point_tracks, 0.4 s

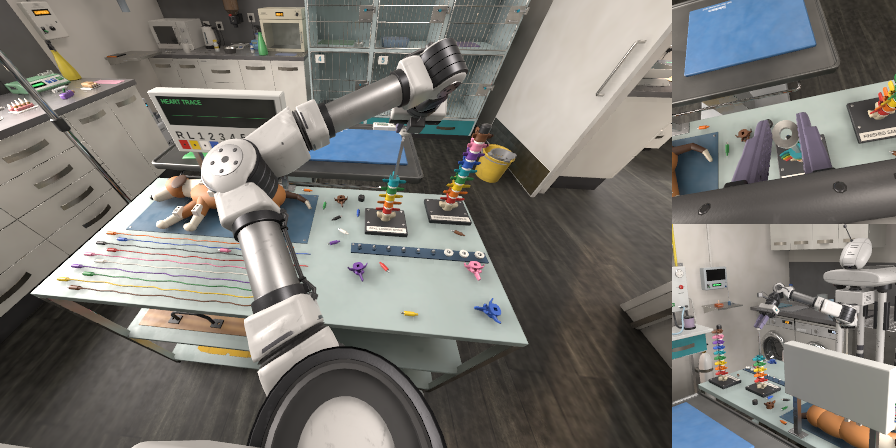R 183 -253 587, 6 -2 100, 100 6 -6, 26. Base. Camera 606, 0 -69 -72
0: (419.2, 102.8, 0.467)
1: (396.0, 126.3, 0.588)
2: (413.7, 126.9, 0.586)
base: (0.000, 0.000, 0.000)

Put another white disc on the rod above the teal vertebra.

0: (418.2, 107.0, 0.473)
1: (400.3, 129.5, 0.593)
2: (408.0, 129.8, 0.592)
